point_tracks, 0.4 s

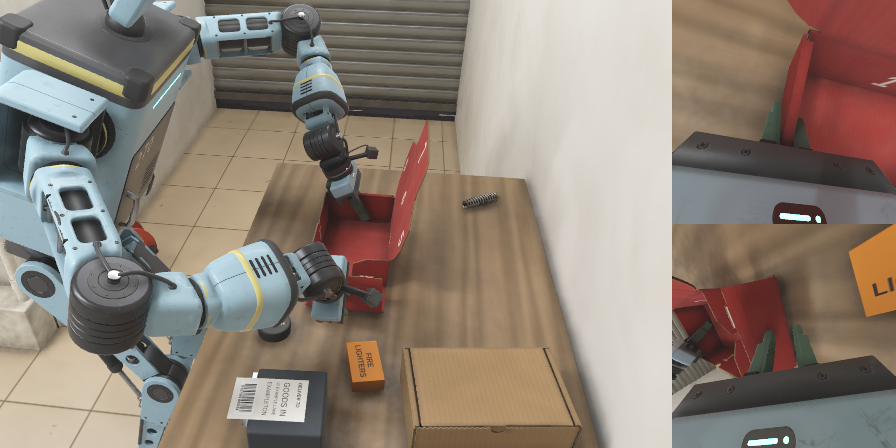R 12 148 1098, 22 36 91, -11 93 -34, 26. L 69 -24 1383, 46 76 46, -12 57 -81, 10. Base. Camera 799, 1 -82 -58
0: (326.9, 284.8, 0.989)
1: (342.8, 289.4, 1.105)
2: (340.2, 313.1, 1.090)
10: (340.6, 172.8, 1.328)
11: (363.2, 216.3, 1.371)
12: (364.2, 209.4, 1.395)
base: (0.000, 0.000, 0.000)

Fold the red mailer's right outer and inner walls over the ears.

0: (326.2, 293.2, 0.991)
1: (340.7, 278.5, 1.113)
2: (338.0, 319.2, 1.098)
10: (339.6, 179.8, 1.340)
11: (363.7, 221.7, 1.383)
12: (364.6, 215.2, 1.406)
base: (0.000, 0.000, -0.001)
